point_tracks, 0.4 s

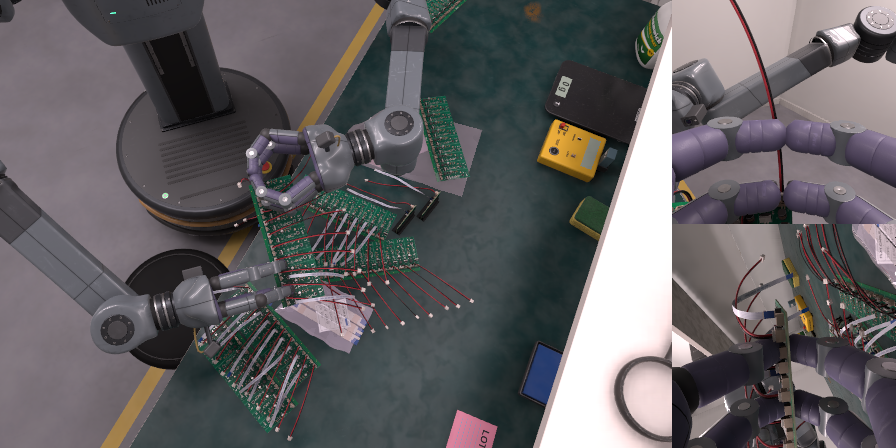R -93 93 880, 93 -24 26, -24 9 97, 0, tips 22 -7 175, 22 9 175, -22 11 174, -22 -5 174. L -146 -70 861, -95 30 -3, -30 -93 23, 0, tips 22 9 155, 22 -8 156, -22 -11 156, -22 9 157. Camera 1006, 1 -39 -92
0: (210.5, 297.3, 0.850)
1: (281.2, 277.7, 0.871)
2: (279.6, 277.5, 0.890)
3: (0.022, -0.007, 0.175)
4: (0.022, 0.009, 0.175)
5: (-0.022, 0.011, 0.174)
6: (-0.022, -0.005, 0.174)
10: (316.3, 159.6, 0.864)
11: (246.4, 175.6, 0.863)
12: (249.5, 186.4, 0.858)
13: (0.022, 0.009, 0.155)
14: (0.022, -0.008, 0.156)
15: (-0.022, -0.011, 0.156)
16: (-0.022, 0.009, 0.157)

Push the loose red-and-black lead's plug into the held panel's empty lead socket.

0: (210.9, 296.7, 0.849)
1: (281.8, 277.6, 0.870)
2: (280.1, 277.2, 0.890)
3: (0.022, 0.032, 0.146)
4: (0.022, -0.046, 0.127)
5: (-0.022, -0.042, 0.133)
6: (-0.022, 0.043, 0.135)
10: (314.4, 160.0, 0.865)
11: (244.4, 175.8, 0.863)
12: (247.5, 186.7, 0.859)
13: (0.022, 0.008, 0.155)
14: (0.022, -0.006, 0.155)
15: (-0.022, -0.007, 0.154)
16: (-0.022, 0.005, 0.155)
